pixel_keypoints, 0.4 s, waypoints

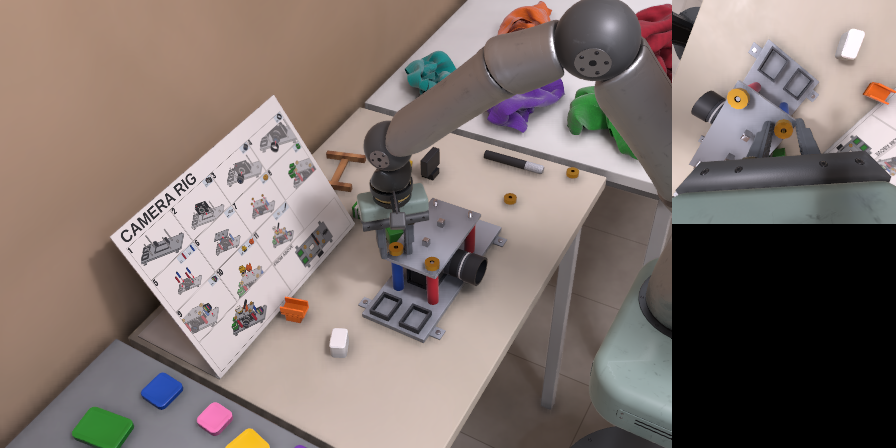R 104 42 1347, 10 73 68, -98 18 -4, 33. Base. Camera 1063, -10 -73 -68

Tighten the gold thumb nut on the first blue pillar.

R555457500565520511551549489 B500500500
